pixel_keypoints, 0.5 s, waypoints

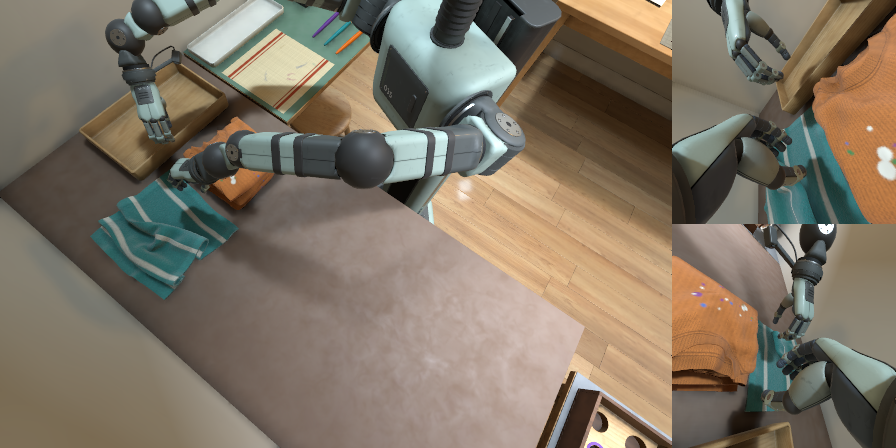R -409 -227 801, -4 46 89, 26 86 -43, 34, tips 12 16 104, 18 63 105, 3 62 105, -10 63 102. L -341 -94 789, -21 45 87, 91 41 0, 32, tips 12 -17 104, 18 -61 105, 3 -61 105, -10 -62 102. Base. Camera 1616, 7 -37 -93

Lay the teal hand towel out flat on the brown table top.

R310301500333351498334371502t500500500i500500500m500500500r500501500 L382445479402478495380483482t500501500i500499500m500499500r500499500 B500500500
